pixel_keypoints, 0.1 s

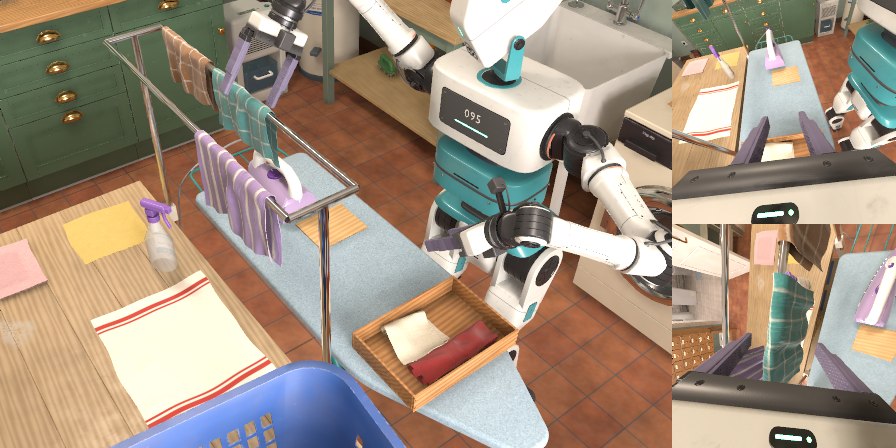R -187 -280 1503, -44 84 30, 68 10 73, 119. L 221 33 1435, -47 11 88, 81 -34 48, 55. Base. Camera 2102, -1 -76 -66

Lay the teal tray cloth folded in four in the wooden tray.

R430239500384306503434323502 L645516498619503497590524495 B500500500
